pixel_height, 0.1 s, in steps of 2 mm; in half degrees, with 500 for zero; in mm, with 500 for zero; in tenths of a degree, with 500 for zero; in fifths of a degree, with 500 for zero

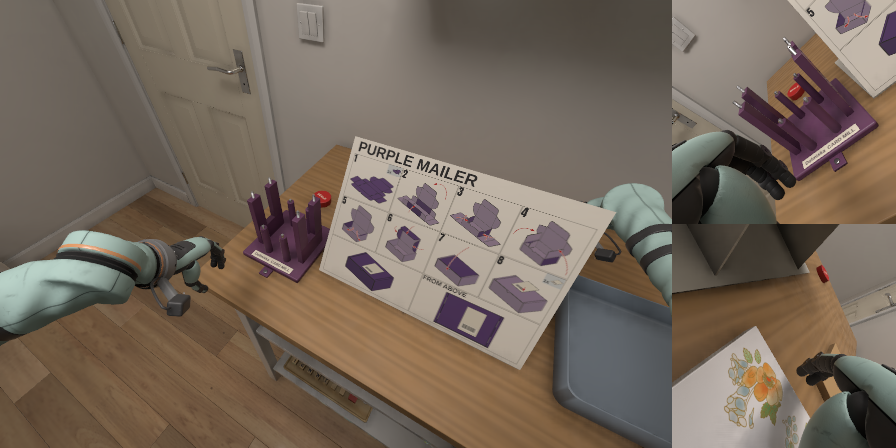R 453 531 460, 10 97 24, -89 -2 45, 81, tips 13 -26 93, 18 106 93, 3 107 93. L -220 431 291, 1 100 9, -26 9 -96, 35, tips 12 -15 105, 18 -63 106, 3 -63 105. Base. Head 0 40. Camera 1393, 0 72 69, 100 0 0

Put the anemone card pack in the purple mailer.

R521242424500500500500t500506504i500494503m500498501 L210274481t500500500i500500500m500500500 B500500500
